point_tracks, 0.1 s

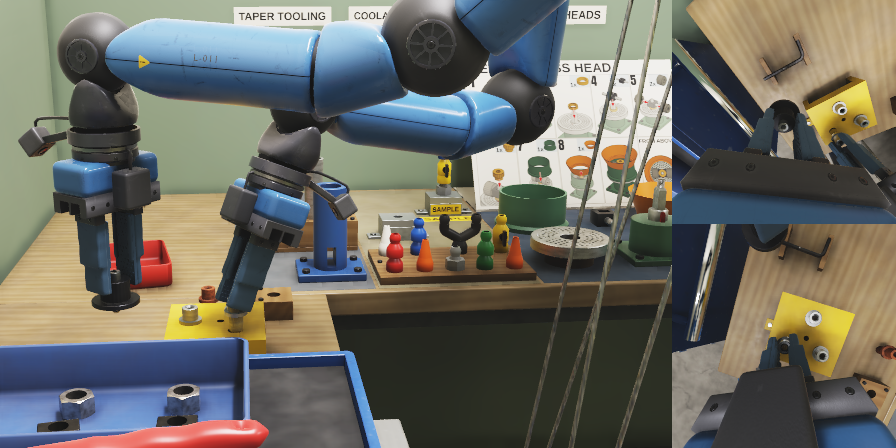R -110 79 1013, -34 94 3, -55 -22 81, 17. L -225 53 934, 0 96 27, 59 -22 78, 29. Base. Camera 438, 0 -96 -27
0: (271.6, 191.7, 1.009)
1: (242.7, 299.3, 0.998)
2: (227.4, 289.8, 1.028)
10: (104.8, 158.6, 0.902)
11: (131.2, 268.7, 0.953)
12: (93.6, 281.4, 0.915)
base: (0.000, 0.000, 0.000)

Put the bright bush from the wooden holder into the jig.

0: (272.4, 198.2, 1.011)
1: (240.1, 303.4, 1.007)
2: (231.7, 298.1, 1.023)
10: (105.0, 157.9, 0.902)
11: (120.5, 271.7, 0.942)
12: (105.2, 276.8, 0.926)
